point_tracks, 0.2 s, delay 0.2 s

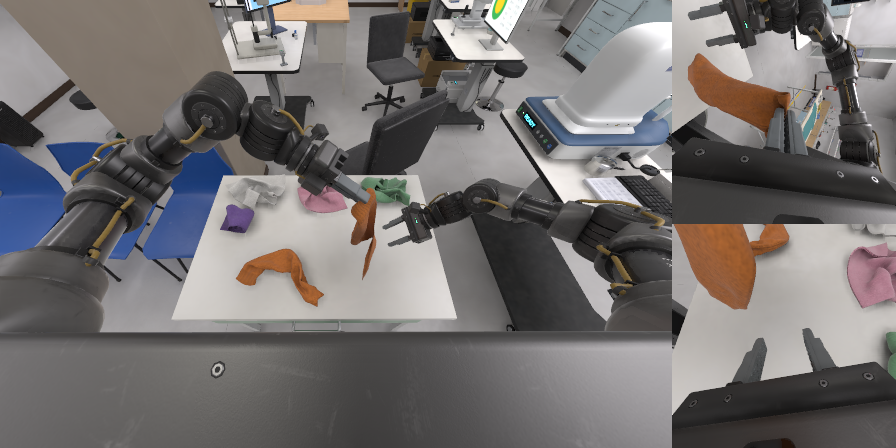R 177 37 739, -72 40 57, -21 -91 37, 50. L 50 -53 443, 82 50 28, 41 -16 -90, 3. Base. Camera 1553, 0 -53 -85
0: (422.9, 219.5, 0.671)
1: (391.8, 244.3, 0.726)
2: (385.5, 224.6, 0.752)
10: (309.0, 161.1, 0.409)
11: (363.6, 194.8, 0.433)
12: (357.5, 198.0, 0.453)
base: (0.000, 0.000, 0.000)

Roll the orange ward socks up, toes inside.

0: (422.8, 219.5, 0.670)
1: (391.7, 244.3, 0.726)
2: (385.4, 224.6, 0.752)
10: (294.6, 166.8, 0.450)
11: (343.6, 199.1, 0.478)
12: (338.8, 201.2, 0.498)
